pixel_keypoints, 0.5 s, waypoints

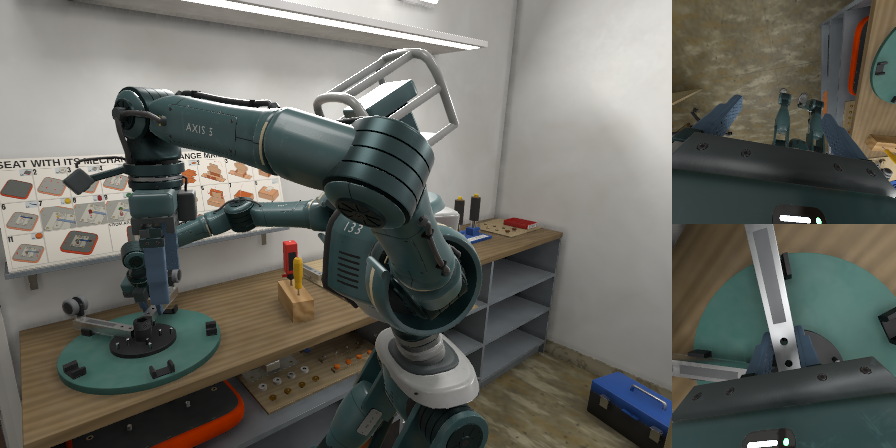R -539 254 1211, -1 83 56, 100 0 2, 30. L -227 69 548, -1 97 25, -26 -24 93, 110. Base. Camera 1408, 1 -97 -25

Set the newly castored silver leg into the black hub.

R307586496314631498321632498 L321443500
